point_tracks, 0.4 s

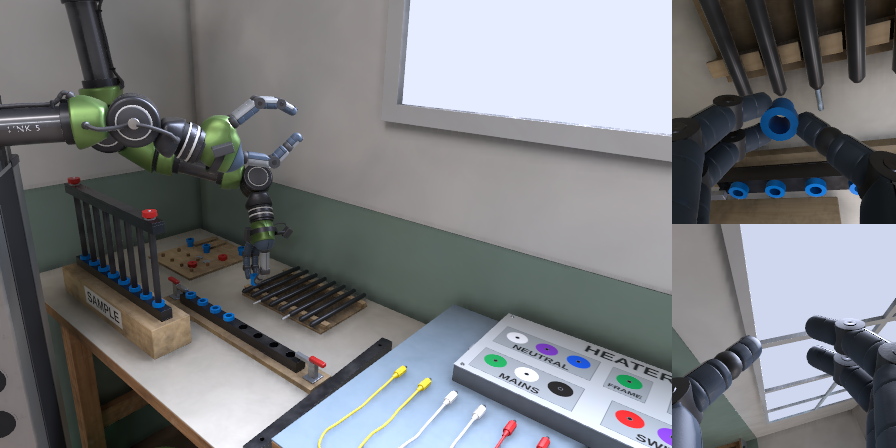R -76 -162 795, 92 -32 24, -20 -89 -41, 30, tips 0 -24 146, 12 23 147, -12 23 147. L -201 130 1215, -19 91 36, 50 40 -77, 14, tips 0 15 144, 12 -17 146, -12 -15 146. Base. Camera 619, 3 -94 -34
0: (216.7, 144.7, 0.766)
1: (291.9, 138.5, 0.806)
2: (284.5, 108.8, 0.785)
3: (0.000, -0.024, 0.146)
4: (0.012, 0.023, 0.147)
5: (-0.012, 0.023, 0.147)
10: (260.6, 231.2, 1.172)
11: (256.8, 278.2, 1.202)
12: (251.8, 271.7, 1.228)
13: (0.000, 0.015, 0.144)
14: (0.012, -0.017, 0.146)
15: (-0.012, -0.015, 0.146)
base: (0.000, 0.000, 0.000)

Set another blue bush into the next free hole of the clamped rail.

0: (216.7, 144.7, 0.766)
1: (291.9, 138.5, 0.806)
2: (284.4, 108.8, 0.785)
10: (257.7, 247.4, 1.071)
11: (251.3, 297.2, 1.102)
12: (248.6, 292.8, 1.119)
13: (0.000, -0.009, 0.132)
14: (0.012, 0.007, 0.136)
15: (-0.012, 0.006, 0.136)
